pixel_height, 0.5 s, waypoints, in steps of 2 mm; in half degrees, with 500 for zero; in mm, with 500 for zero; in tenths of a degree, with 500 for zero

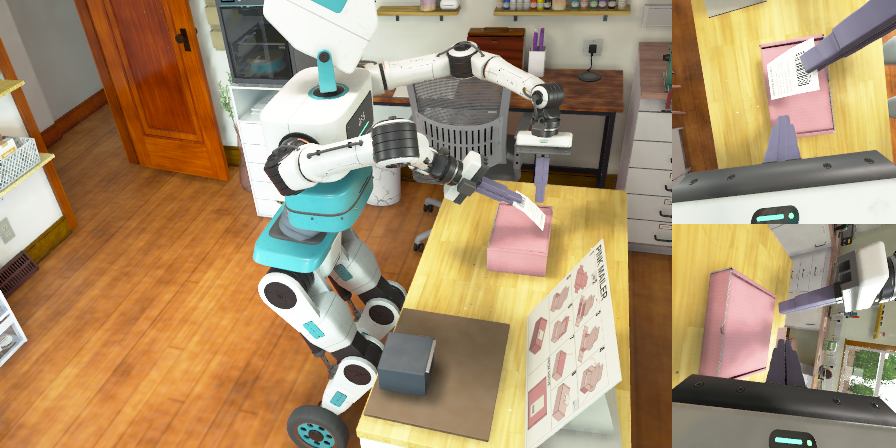R 344 900 1330, 86 51 -3, 50 -85 -18, 0. L 422 941 1392, -6 97 -23, -95 2 32, 0. Base. Camera 1846, -6 57 82, 99 11 0

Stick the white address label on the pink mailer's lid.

R510208458500500500501 L539196453 B500500500
